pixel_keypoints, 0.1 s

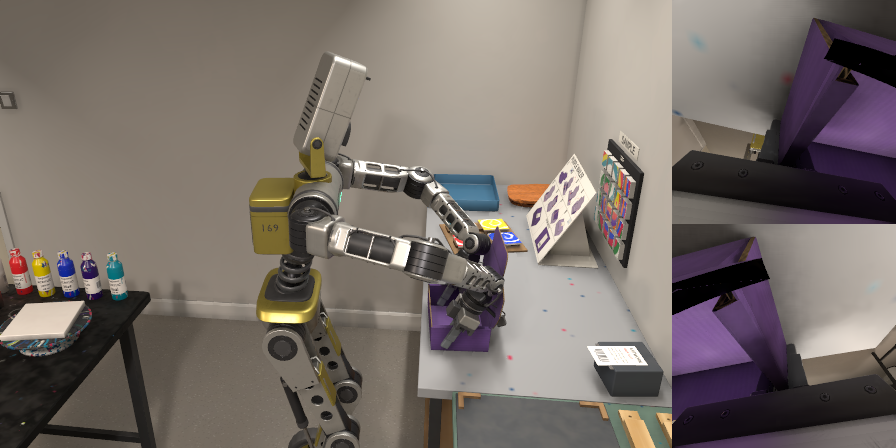R 291 311 1605, -44 80 39, -8 40 -91, 10. L 315 227 1811, -41 82 40, -10 40 -91, 12. Base. Camera 961, -3 -92 -40

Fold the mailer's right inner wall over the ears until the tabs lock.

R632634505606679502607687507 L623571504602619505602612501 B500500500
